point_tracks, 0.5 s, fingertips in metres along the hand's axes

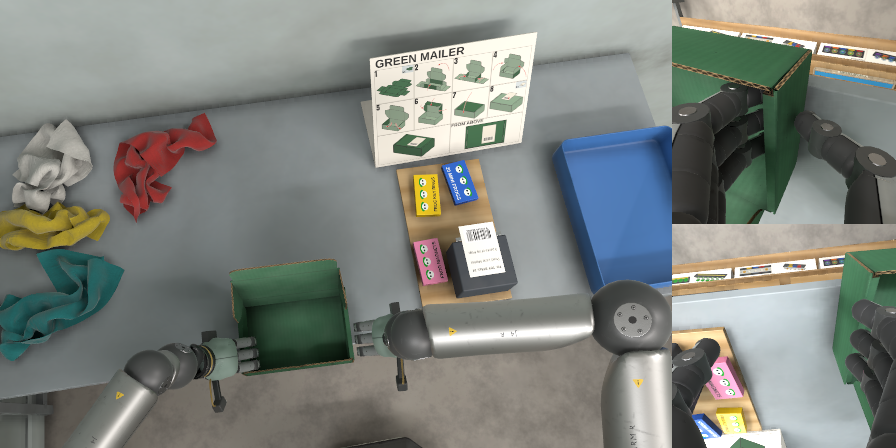R 108 219 1170, -3 18 98, -99 12 -5, 100, tips 0 -60 145, 23 57 147, 0 58 146, -23 57 147. L -194 269 1223, 35 12 93, -93 19 32, 17, tips 0 18 144, 23 -16 147, 0 -17 146, -23 -14 146. Base. Camera 1302, 0 -32 -95
0: (397.9, 333.9, 1.053)
1: (419.7, 330.0, 1.174)
2: (359.6, 337.8, 1.167)
3 thumb: (0.000, -0.060, 0.145)
4 index: (0.023, 0.057, 0.147)
5 middle: (0.000, 0.058, 0.146)
6 ring: (-0.023, 0.057, 0.147)
10: (209.5, 358.9, 1.111)
11: (233.4, 354.5, 1.229)
12: (249.0, 352.4, 1.217)
13 thumb: (0.000, 0.018, 0.144)
14 index: (0.023, -0.016, 0.147)
15 middle: (0.000, -0.017, 0.146)
16 ring: (-0.023, -0.014, 0.146)
base: (0.000, 0.000, 0.000)

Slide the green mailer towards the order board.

0: (397.7, 334.0, 1.052)
1: (419.6, 330.0, 1.173)
2: (359.5, 337.8, 1.167)
3 thumb: (0.000, -0.059, 0.145)
6 ring: (-0.023, 0.058, 0.147)
10: (209.5, 358.9, 1.111)
11: (235.5, 354.2, 1.227)
12: (246.9, 352.7, 1.219)
13 thumb: (0.000, 0.016, 0.145)
14 index: (0.023, -0.007, 0.146)
15 middle: (0.000, -0.009, 0.146)
16 ring: (-0.023, -0.013, 0.147)
